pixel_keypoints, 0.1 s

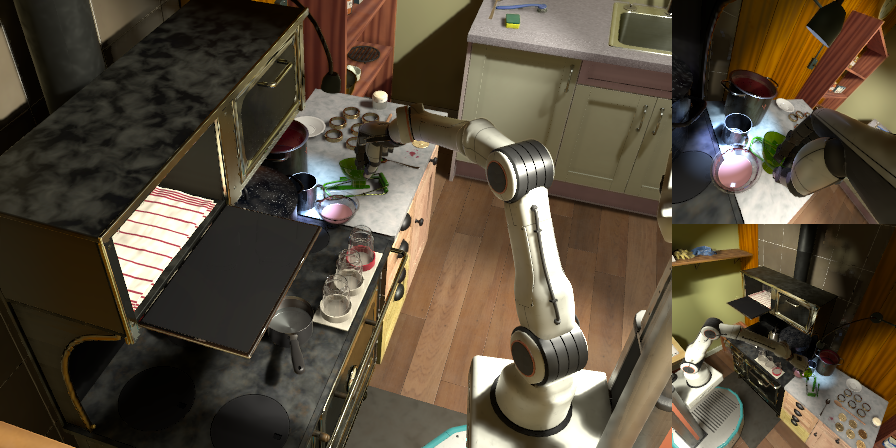R 82 -148 1885, -15 70 70, -29 -70 65, 0, tips 21 54 176, 33 75 178, 9 76 177, -14 60 80, -31 59 72. Base. Camera 2056, 0 -75 -66

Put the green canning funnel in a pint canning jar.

R534377473529433474527426475t502512496i499494498m500494497r500500500l501500500 B500500500
